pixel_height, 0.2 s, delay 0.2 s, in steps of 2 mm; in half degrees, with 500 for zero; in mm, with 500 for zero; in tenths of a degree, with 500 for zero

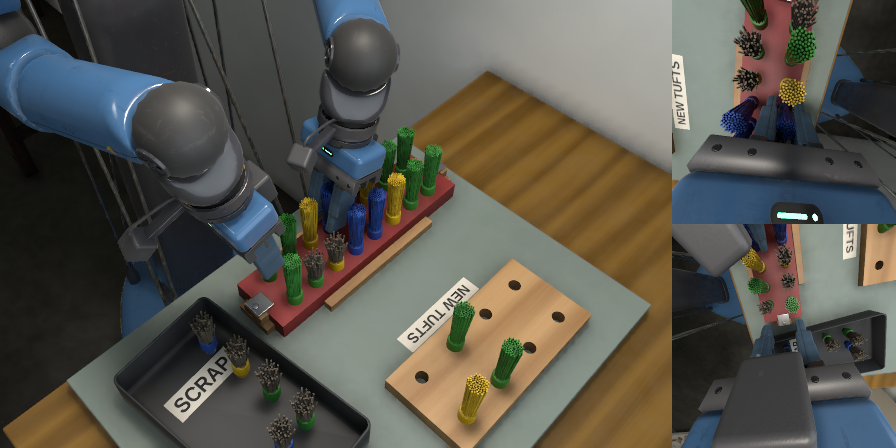R -86 594 433, 17 97 17, 70 0 -71, 33. L -12 668 548, -17 97 -17, -70 0 71, 23. Base. Camera 1549, 0 78 62, 100 0 0

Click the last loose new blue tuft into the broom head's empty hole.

R257251478 L326220433500500500477 B500500500
